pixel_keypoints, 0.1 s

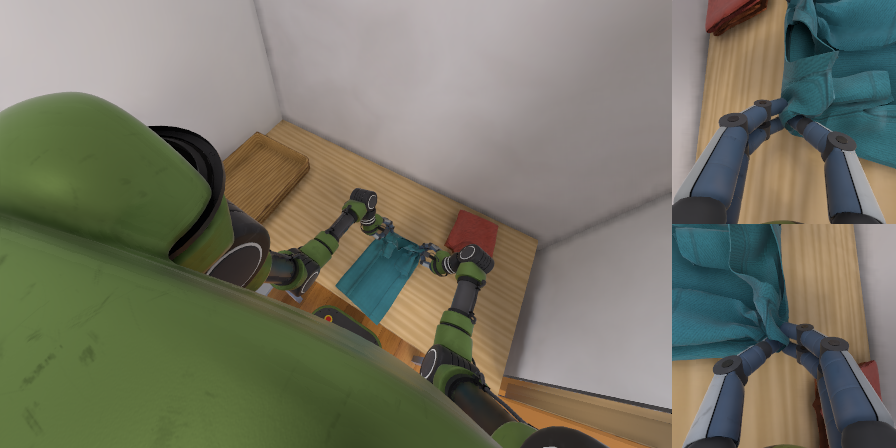R 354 106 919, -18 -29 94, 45 -87 -18, 0, tips 0 -8 145, 12 4 147, -12 3 147. L 221 27 959, 70 23 67, -46 87 19, 0, tips 0 9 145, 12 -5 147, -12 -4 146. Base. Camera 935, 0 -45 -89

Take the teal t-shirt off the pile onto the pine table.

R604558502585541502587534502t500524487i500481490m500481490 L535498502550511502552505503t500477487i500520490m500517491 B500500500
